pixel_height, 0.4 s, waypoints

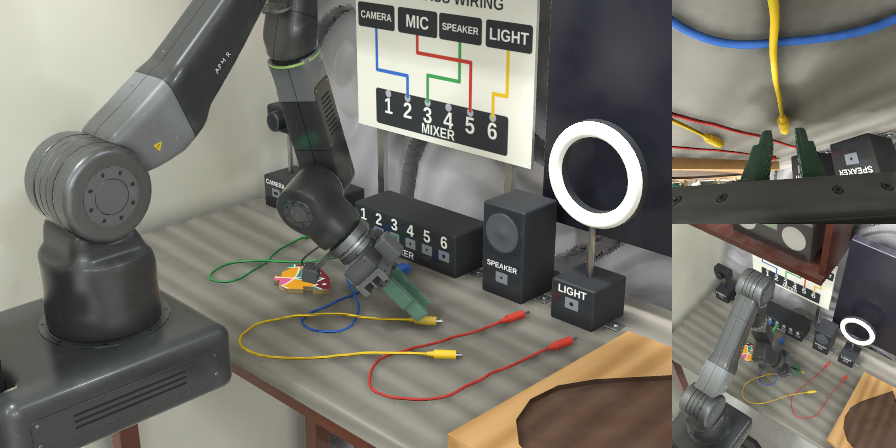R 99 650 1324, 69 71 -14, 20 0 98, 23. Base. Camera 679, -1 36 93, 100 3 0

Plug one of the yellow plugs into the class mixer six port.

R421313017500499499497 B500500500
